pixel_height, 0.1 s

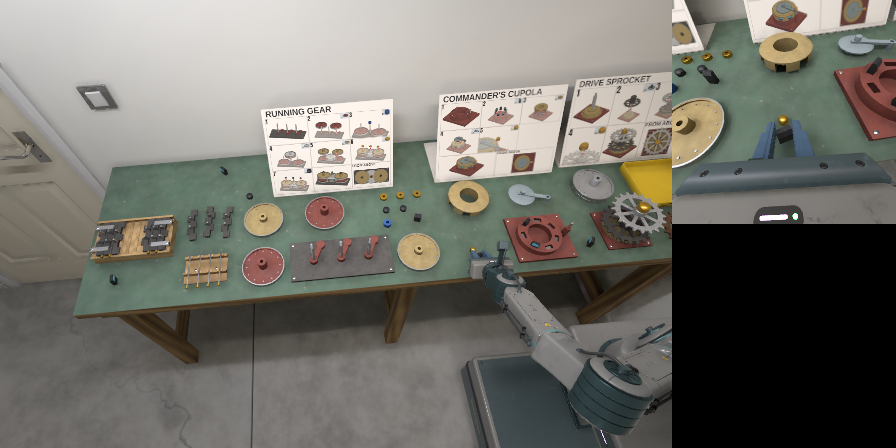R 407 1083 569, -1 63 78, 100 -1 1, 23. Base. Camera 1127, -2 84 53, 100 3 0

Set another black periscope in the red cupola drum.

R488248073500504500477 B500500500
